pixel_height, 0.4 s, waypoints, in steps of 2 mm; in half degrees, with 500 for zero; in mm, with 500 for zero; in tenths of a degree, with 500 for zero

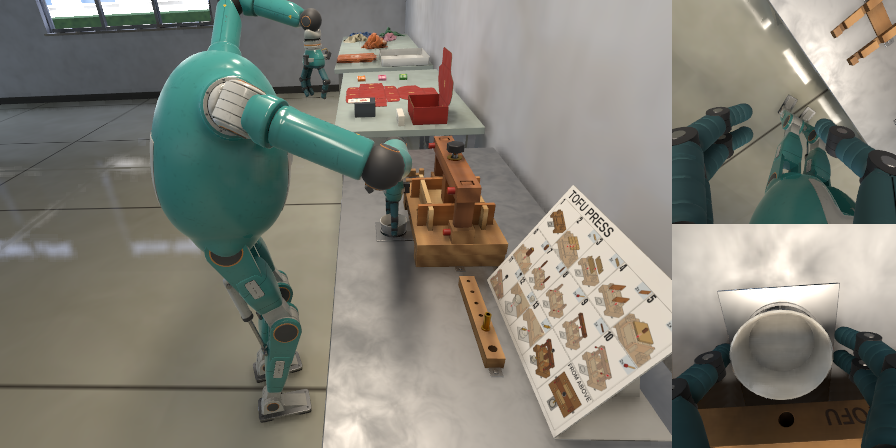R 143 646 1093, 1 100 2, 6 -2 100, 89, tips 0 -54 145, 12 53 146, -12 52 146. L -87 348 1519, 0 100 1, 71 0 -70, 56, tips 0 37 146, 12 -36 147, -12 -36 146. Base. Camera 1418, -2 51 86, 100 5 0

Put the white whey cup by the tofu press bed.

R392221386500500500485t500503500i500494500m500494500 L315092535500500500501t500501500i500500500m500500500
